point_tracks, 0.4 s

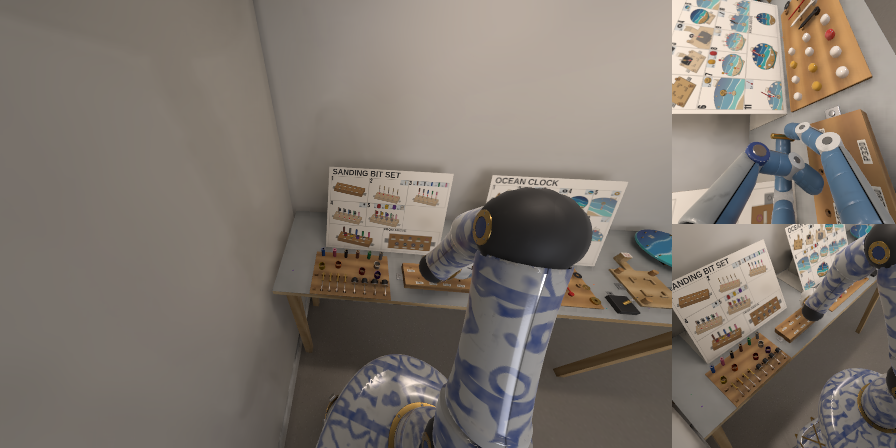R 431 118 720, 75 4 67, -44 78 45, 15, tips 0 28 99, 8 4 148, -9 4 148. Base. Camera 1541, 0 -69 -72
0: (454.5, 262.7, 0.640)
1: (473.0, 255.8, 0.712)
2: (465.2, 263.6, 0.728)
3: (0.000, 0.028, 0.099)
4: (0.008, 0.004, 0.148)
5: (-0.009, 0.004, 0.148)
base: (0.000, 0.000, 0.000)

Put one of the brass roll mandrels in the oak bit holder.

0: (453.2, 264.8, 0.647)
1: (470.3, 259.6, 0.721)
2: (465.9, 264.2, 0.730)
4: (0.000, 0.003, 0.144)
5: (0.000, 0.002, 0.144)
